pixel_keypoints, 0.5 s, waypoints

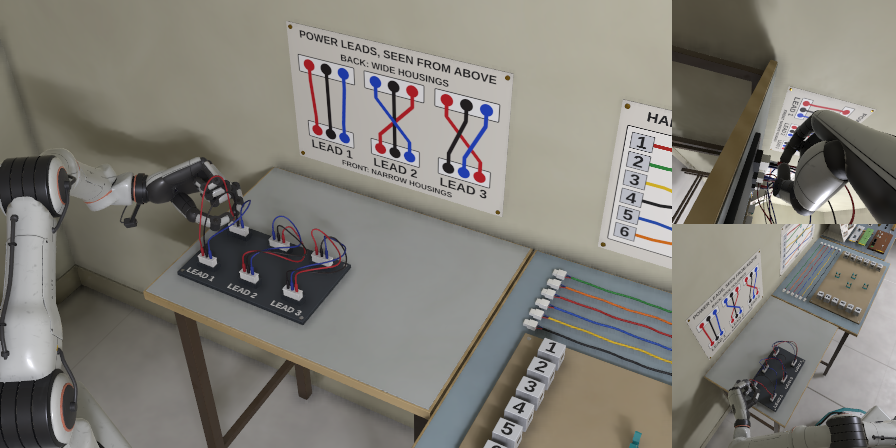R -210 -16 1889, 80 55 -22, 59 -68 43, 0, tips 24 56 154, 27 77 156, 10 64 89, -15 61 79, -31 60 72. Base. Camera 2030, -6 -77 -64

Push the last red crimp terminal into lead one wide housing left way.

R359442500t503508496i501492495m500499500r500501500l501499500 B500500500
